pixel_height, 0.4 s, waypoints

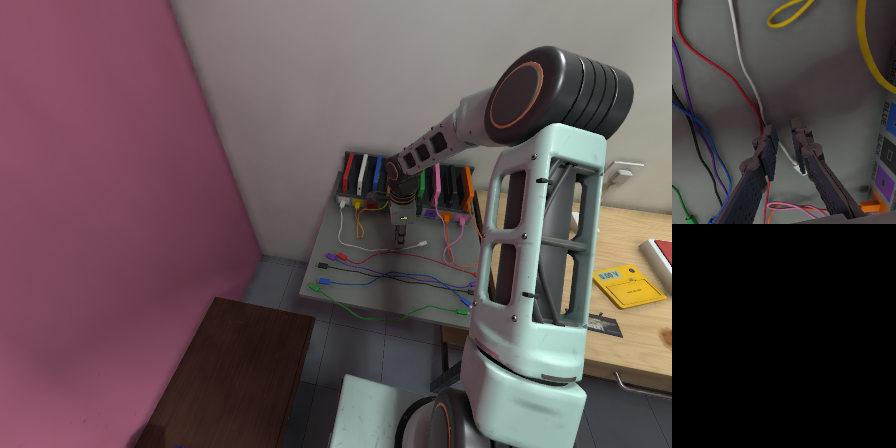R 196 662 507, 14 99 0, 5 0 100, 19. Base. Camera 696, 0 76 65, 100 0 0

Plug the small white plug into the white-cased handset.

R400234051511550510500 B500500500
